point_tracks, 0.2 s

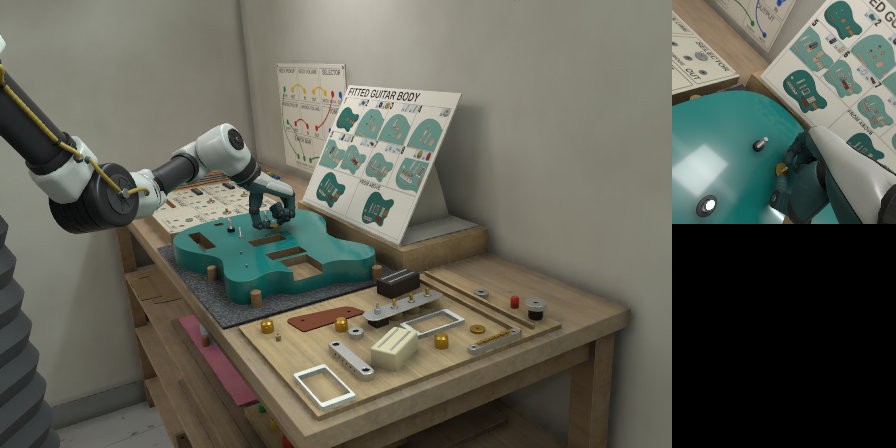R -129 10 1273, 7 95 31, 79 -24 57, 8, tips 19 30 106, 18 63 107, 7 44 72, -10 42 64, -22 41 58. Base. Camera 1272, -7 -95 -30
0: (267.8, 172.3, 1.237)
1: (268.2, 229.5, 1.265)
2: (279.5, 226.1, 1.281)
3: (0.019, 0.030, 0.106)
4: (0.018, 0.063, 0.107)
5: (0.007, 0.044, 0.072)
6: (-0.010, 0.042, 0.064)
7: (-0.022, 0.041, 0.058)
base: (0.000, 0.000, 0.000)

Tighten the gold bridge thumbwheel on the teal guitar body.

0: (267.5, 172.3, 1.238)
1: (266.9, 229.7, 1.265)
2: (280.2, 225.8, 1.284)
3: (0.018, 0.027, 0.106)
4: (0.019, 0.067, 0.107)
5: (0.007, 0.044, 0.071)
